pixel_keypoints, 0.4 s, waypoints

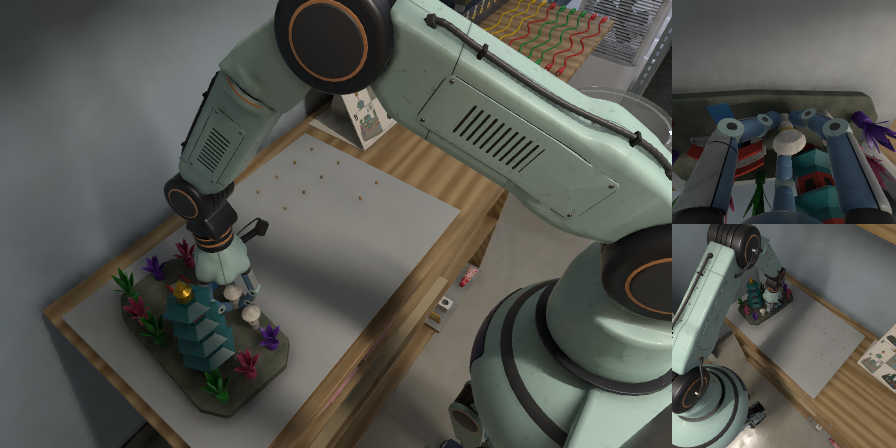R -184 137 817, 4 74 67, 31 62 -72, 12, tips 0 -14 146, 13 7 146, -11 7 146. Base. Camera 1516, 0 -66 -75

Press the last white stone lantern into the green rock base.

R382539494396603489398615500t500512494i484489491m516492491 B500500500
